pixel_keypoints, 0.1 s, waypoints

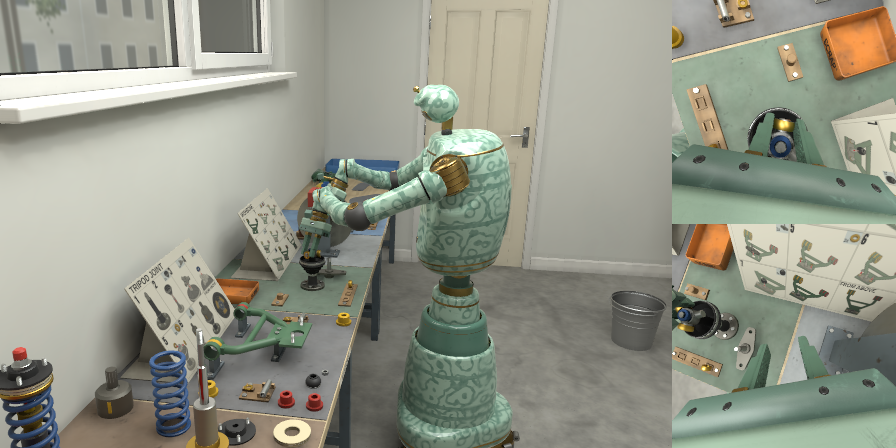R -49 -38 2282, -46 88 9, -34 -27 90, 40. L -102 105 2065, -28 96 -6, -77 -19 61, 29. Base. Camera 838, 0 -96 -29

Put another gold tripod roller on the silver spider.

R501445500 L480494500465538503478544498 B500500500
